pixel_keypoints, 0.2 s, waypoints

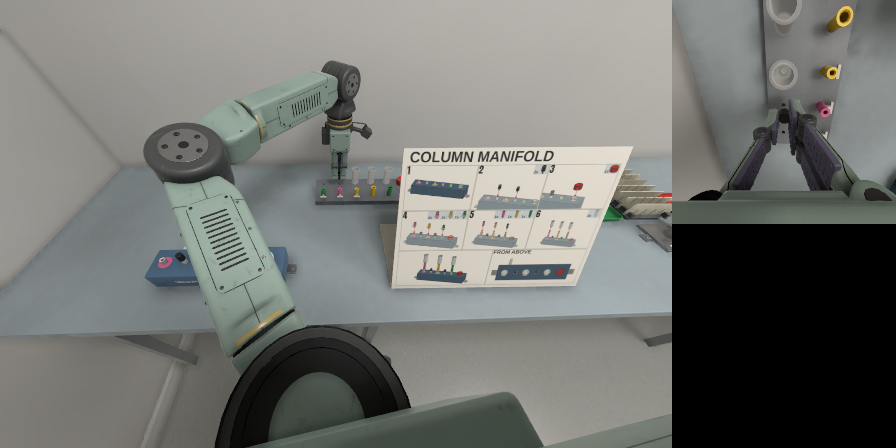R 9 -160 687, 0 64 77, 2 77 -64, 11. Base. Head -10 50. Camera 485, 0 -65 -76

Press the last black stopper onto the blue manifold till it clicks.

R495351428496408433496414442 B500500500 E501499
